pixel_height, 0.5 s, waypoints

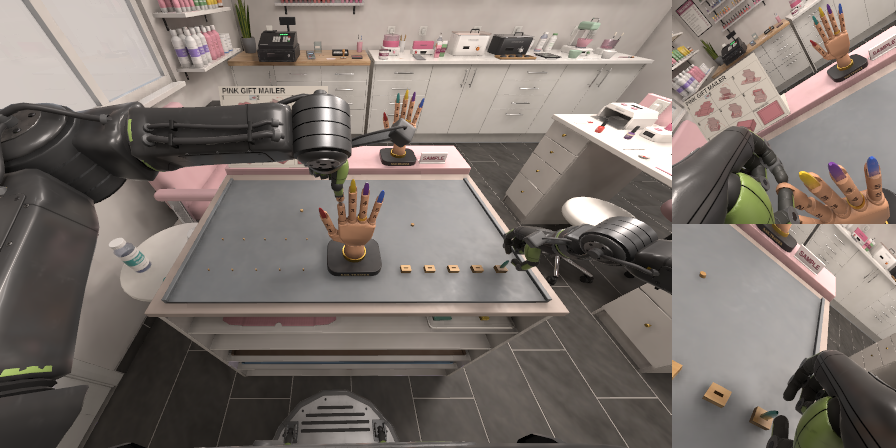R 452 482 340, -1 100 -2, 7 2 100, 8, tips 18 31 106, 18 64 107, 6 44 74, -10 40 66, -22 40 59. L 4 286 385, 8 98 15, 10 15 -98, 0, tips 18 -34 106, 19 -54 108, 6 -44 65, -10 -42 58, -22 -41 53. Base. Head -1 46. Camera 542, 0 72 70, 100 0 0

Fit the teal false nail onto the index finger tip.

R506261045501501499492t500505500i500493501m500500500r500500500l500500499 L337189250501495500501t500497498i501504498m500500500r500500500l501501500 B500500500 E499500
